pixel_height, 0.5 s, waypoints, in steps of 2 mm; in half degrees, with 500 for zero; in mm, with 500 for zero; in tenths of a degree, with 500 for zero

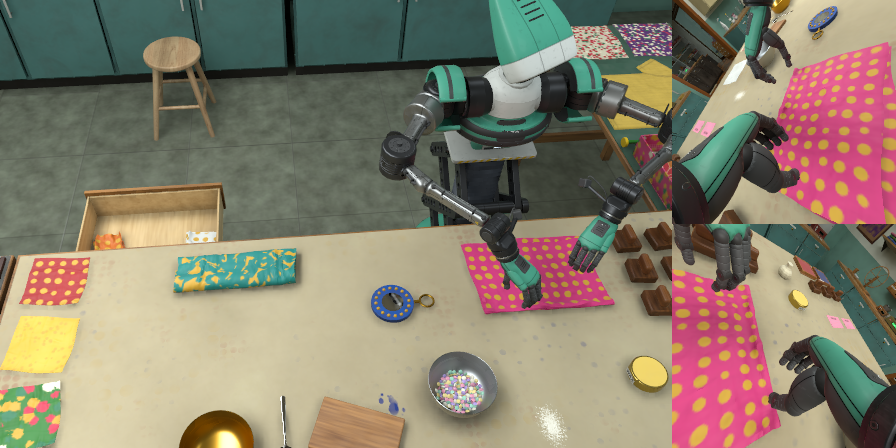R 498 1332 949, 0 100 0, 81 0 -58, 46, tips 15 17 125, 21 77 126, 4 77 125, -12 78 122, -28 79 109. L 690 1332 1065, 1 100 0, 67 -1 74, 46, tips 15 -16 124, 21 -77 125, 4 -78 126, -12 -78 122, -27 -80 109. Base. Camera 2270, 1 75 66, 100 -1 0

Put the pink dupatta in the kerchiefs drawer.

R540283460500432499501t500500500i500500500m500500500r500499500l500500500 L540240460500570502501t500500500i500499500m500500500r500501500l500500500 B500500500
